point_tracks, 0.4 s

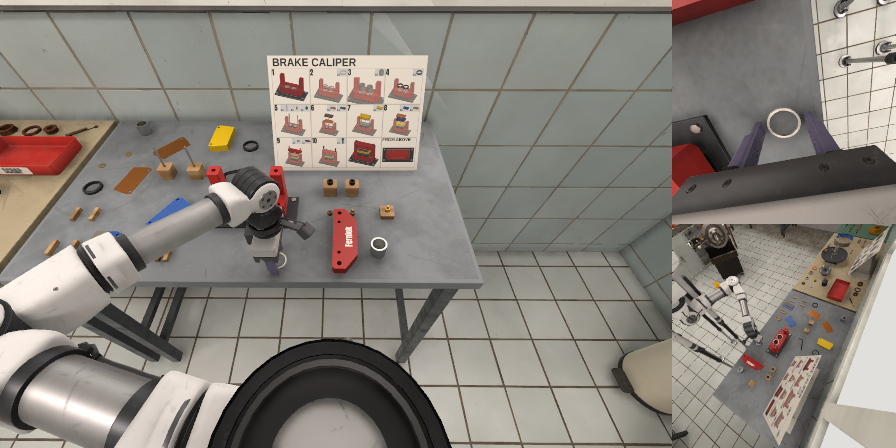R -138 79 688, 0 62 79, -1 79 -62, 56. Base. Head -3 52. Camera 604, 0 -62 -79
0: (265.6, 225.7, 0.594)
1: (277.3, 243.7, 0.711)
2: (273.0, 271.9, 0.665)
base: (0.000, 0.000, 0.000)
head: (-0.051, 0.906)

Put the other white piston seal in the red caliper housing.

0: (265.7, 225.6, 0.593)
1: (276.9, 246.6, 0.706)
2: (273.5, 268.5, 0.670)
